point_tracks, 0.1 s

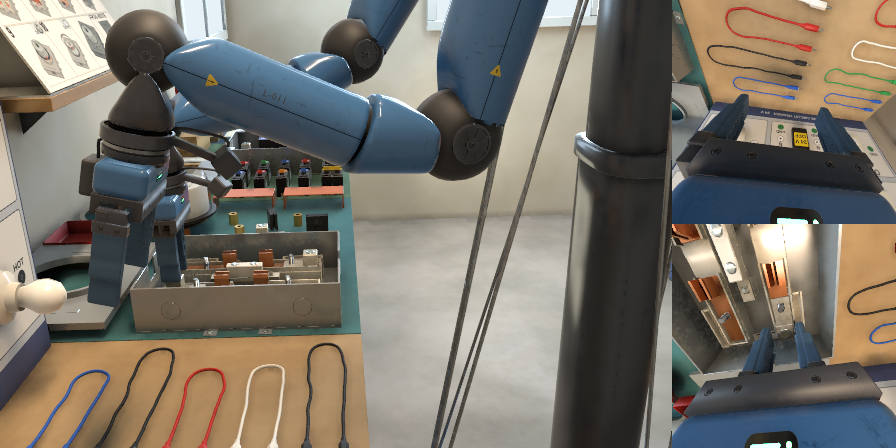R -246 67 1001, 3 94 35, 0 35 -94, 33. L -220 49 677, -21 93 29, 2 30 -95, 94. Base. Camera 475, -3 -94 -35
0: (163.3, 191.5, 0.960)
1: (176.7, 260.2, 1.026)
2: (168.8, 274.4, 0.976)
10: (133.9, 158.1, 0.642)
11: (102.0, 293.3, 0.622)
12: (135.1, 251.9, 0.731)
base: (0.000, 0.000, 0.000)

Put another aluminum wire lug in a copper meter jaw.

0: (168.6, 176.9, 0.972)
1: (181.6, 245.1, 1.040)
2: (173.7, 259.6, 0.987)
10: (134.5, 157.7, 0.642)
11: (102.5, 292.8, 0.622)
12: (135.5, 251.6, 0.731)
